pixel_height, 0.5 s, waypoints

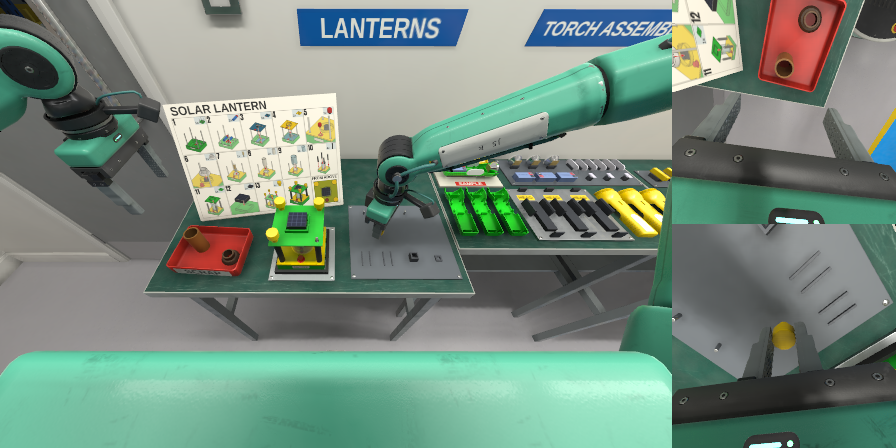R 112 460 340, 0 100 0, -53 0 -85, 23. L -360 297 317, 0 100 1, 1 1 -100, 90. Base. Head 0 52. Camera 513, 0 79 61, 100 0 0

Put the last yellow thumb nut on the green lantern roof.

R384206137499397500477 L147188216 B500500500
